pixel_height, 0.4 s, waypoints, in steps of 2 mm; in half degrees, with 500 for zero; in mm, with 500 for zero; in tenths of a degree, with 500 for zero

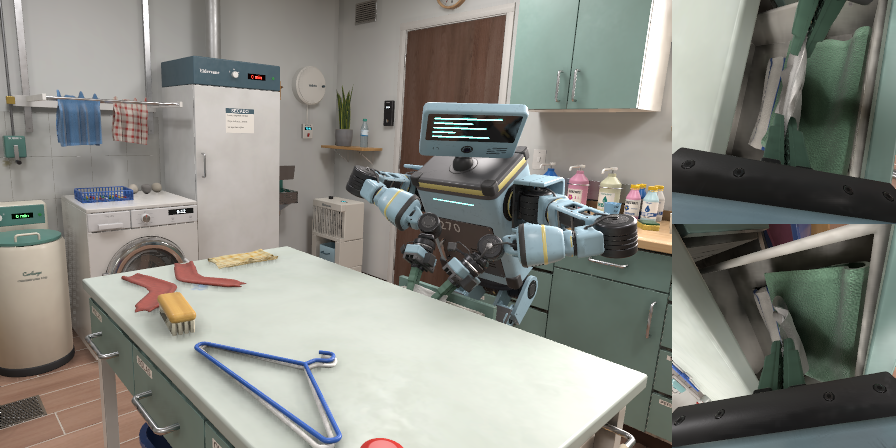R 242 469 1393, -30 82 -48, 64 55 54, 3. L 303 471 1315, -67 74 4, 64 55 54, 3. Base. Camera 1300, 1 20 98, 100 -3 0

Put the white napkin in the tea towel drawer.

R413290409507500493497 L439300409506500492498
